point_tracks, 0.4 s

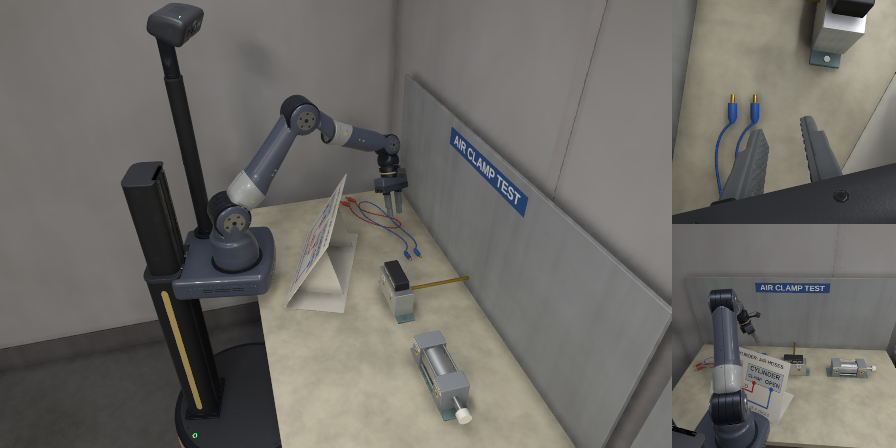R 198 -43 1654, 14 97 22, -79 24 -56, 31. Base. Camera 1119, -3 -82 -58
0: (389.4, 175.2, 1.628)
1: (398.9, 208.5, 1.669)
2: (388.0, 211.9, 1.640)
base: (0.000, 0.000, 0.000)

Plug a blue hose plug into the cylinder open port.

0: (398.3, 193.9, 1.681)
1: (407.6, 224.9, 1.727)
2: (394.8, 228.2, 1.712)
